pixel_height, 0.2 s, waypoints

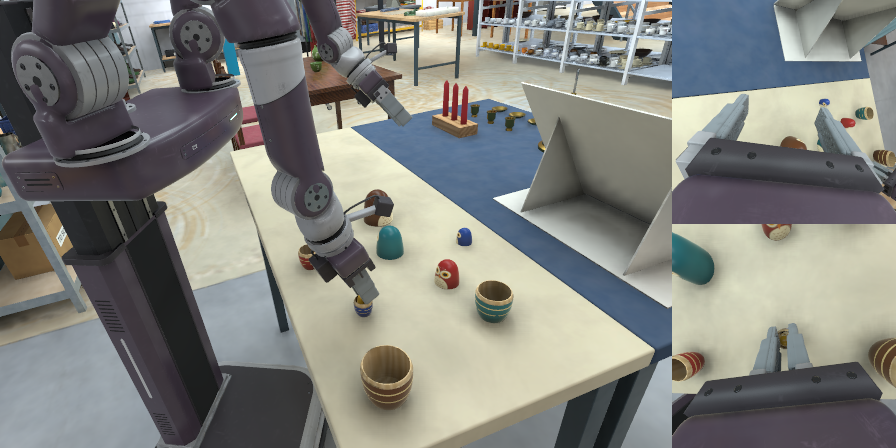R 5 440 524, 32 93 18, 46 1 -89, 15. L 126 292 946, 63 73 -26, -4 -30 -95, 94. Base. Camera 487, -5 51 86, 100 10 0

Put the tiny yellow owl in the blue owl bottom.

R364289047500500500521 L401118195 B500500500
